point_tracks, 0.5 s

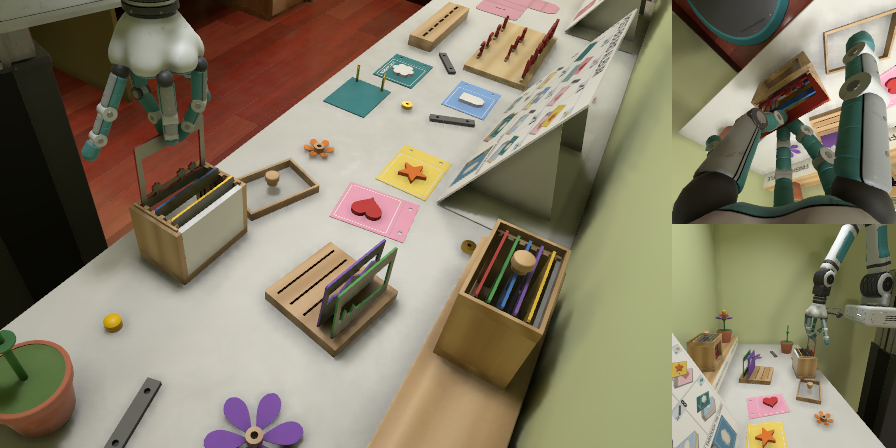R -214 -120 658, -8 77 64, 85 39 -37, 1, tips 0 -7 146, 97 -31 142, 6 7 148, -6 7 148, -95 -31 143. Camera 593, 10 -70 -70
0: (154.5, 35.3, 0.581)
1: (162.3, 126.3, 0.662)
2: (174.4, 131.6, 0.654)
3: (0.000, -0.007, 0.146)
4: (0.097, -0.031, 0.142)
5: (0.006, 0.007, 0.148)
6: (-0.006, 0.007, 0.148)
7: (-0.095, -0.031, 0.143)

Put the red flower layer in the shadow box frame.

0: (152.1, 74.8, 0.604)
1: (164.3, 155.7, 0.689)
2: (175.1, 161.0, 0.681)
3: (0.000, -0.002, 0.143)
5: (-0.001, -0.001, 0.141)
6: (0.001, -0.001, 0.142)
7: (-0.099, -0.032, 0.140)
